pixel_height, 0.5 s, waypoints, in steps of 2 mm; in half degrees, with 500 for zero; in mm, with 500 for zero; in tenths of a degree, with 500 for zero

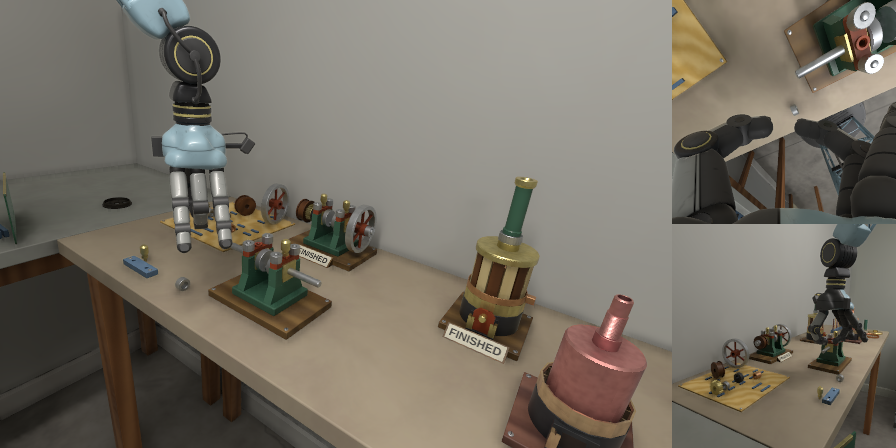R -228 268 650, 1 100 1, 39 1 -92, 25, tips 0 -25 158, 30 125 157, 0 23 160, -30 125 157. Base. Camera 1253, 3 36 93, 100 -9 0

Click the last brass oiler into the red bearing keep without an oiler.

R142232462499503501499t500501500i500500500m500500500r500499500 B500500500
